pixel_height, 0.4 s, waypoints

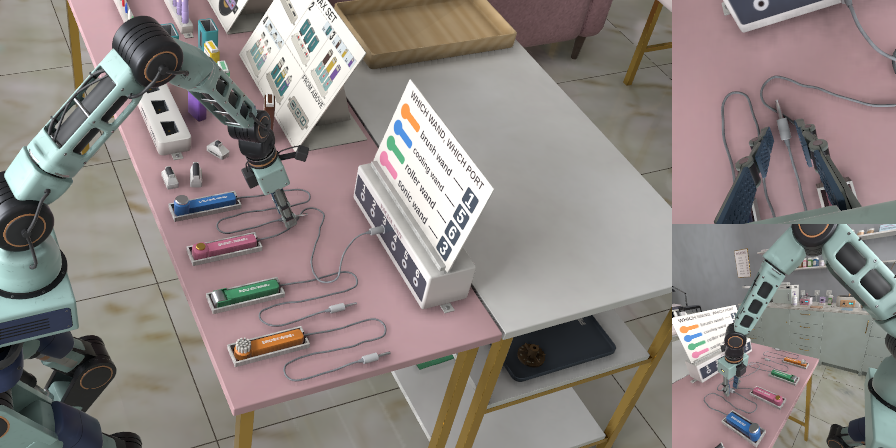R 45 1437 1518, 32 94 13, 39 -1 -92, 36. Base. Camera 1465, 8 69 72, 99 -11 0

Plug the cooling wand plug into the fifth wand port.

R284211028500500500465 B500500500
